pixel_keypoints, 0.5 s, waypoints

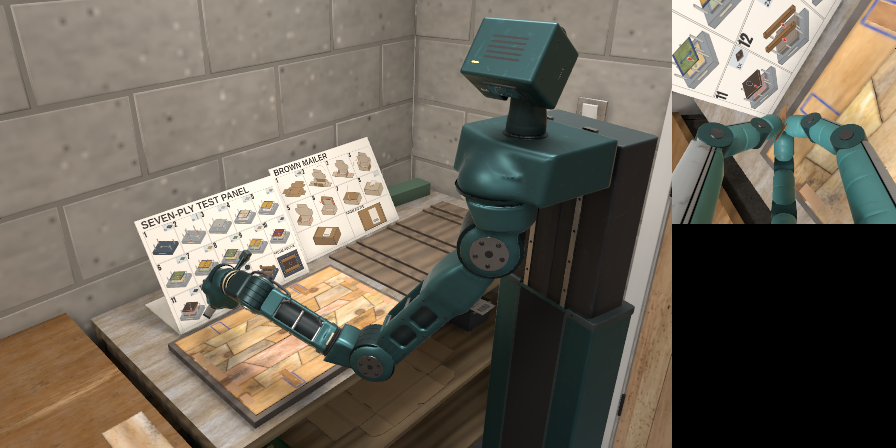R -290 191 1375, -40 46 80, 53 82 -20, 3, tips 0 -11 152, 8 5 152, -8 5 152. Base. Camera 867, -3 -90 -44

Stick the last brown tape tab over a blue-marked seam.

R393594513381617513384626513t500501499i499500500m501500500 B500500500
